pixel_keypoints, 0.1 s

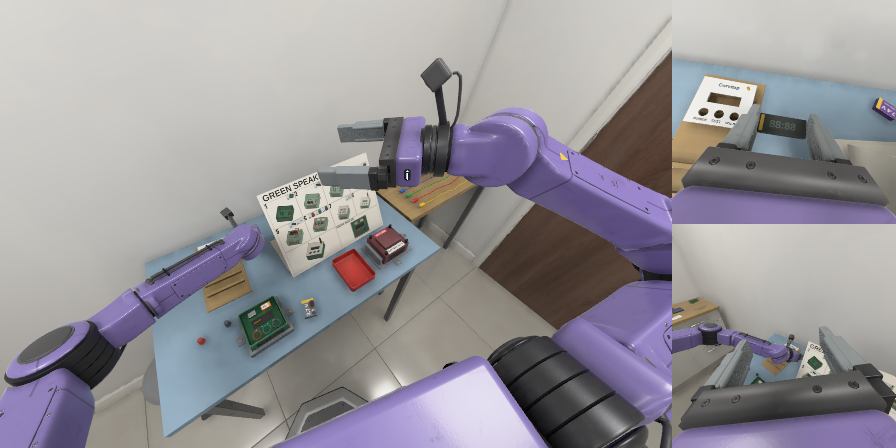R 3 -109 346, -93 -8 35, 27 -80 53, 94. L -316 36 773, -39 -6 92, 86 -37 34, 65. Base. Head -19 48. Camera 696, 0 -67 -74

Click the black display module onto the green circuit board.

R582388506490430506510361505 L409520503419508500398520505 B456500501
